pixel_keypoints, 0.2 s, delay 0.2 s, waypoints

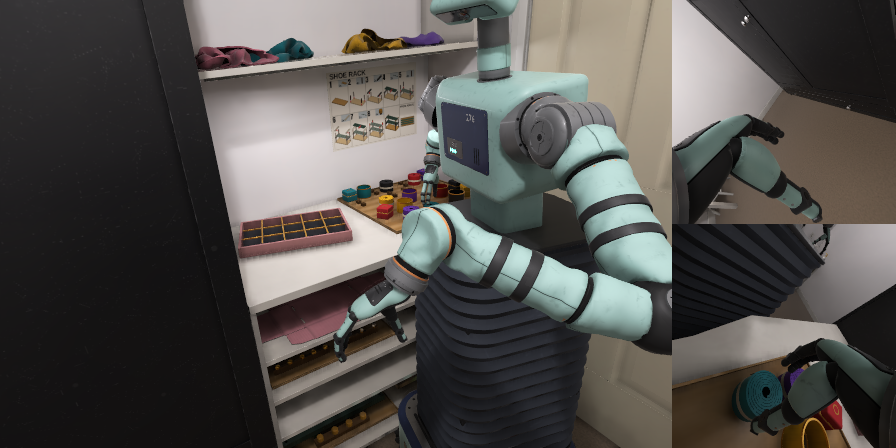R 334 -92 1442, 9 91 40, -53 38 -76, 70, tips 13 -2 105, 17 80 106, 3 81 106. L 56 186 635, 9 91 40, 97 -18 18, 81, tips 13 10 103, 18 -89 104, 3 -90 105. Base. Camera 590, -9 -91 -40

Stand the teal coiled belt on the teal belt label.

R593420506598462503589474509t500500500i500499500m500500500 L529578501 B500500500
